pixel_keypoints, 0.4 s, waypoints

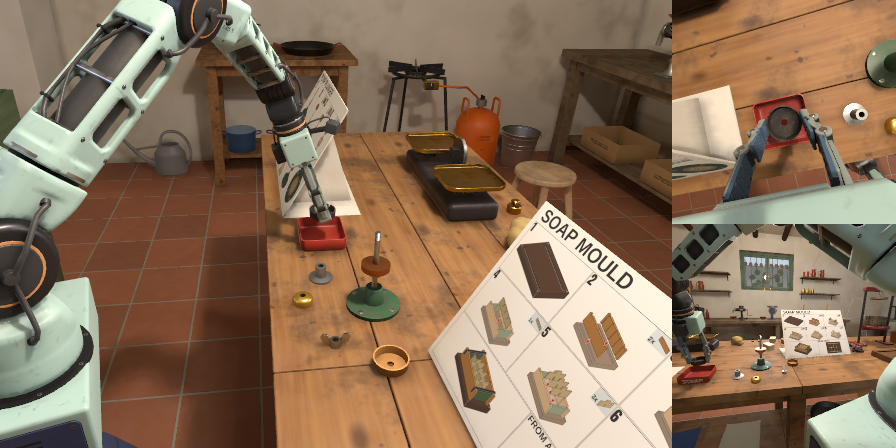R -33 -39 1103, 30 81 50, 17 47 -87, 55. Camera 577, 3 -88 -47

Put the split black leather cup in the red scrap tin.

R464409510481471506485490514
